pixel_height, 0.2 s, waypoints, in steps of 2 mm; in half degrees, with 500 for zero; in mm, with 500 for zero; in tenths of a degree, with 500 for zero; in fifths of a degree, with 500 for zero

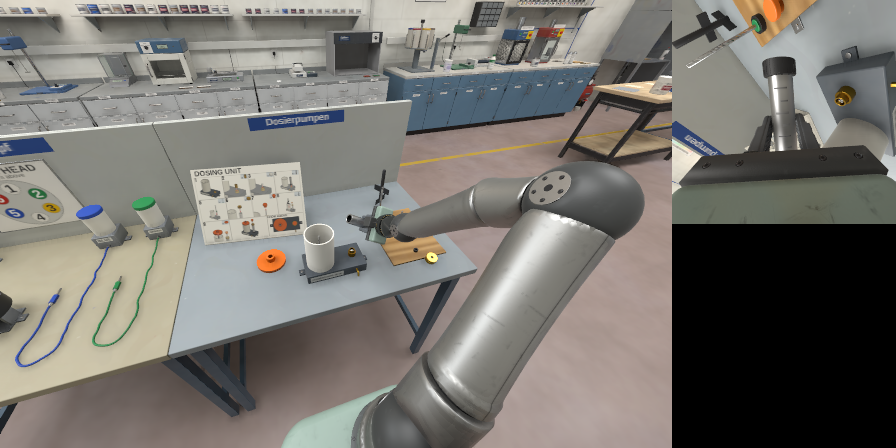R 99 551 630, -37 58 73, -26 69 -68, 32. Base. Head -17 41. Camera 1570, 0 66 75, 100 0 0

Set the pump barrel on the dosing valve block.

R360221519499525536490
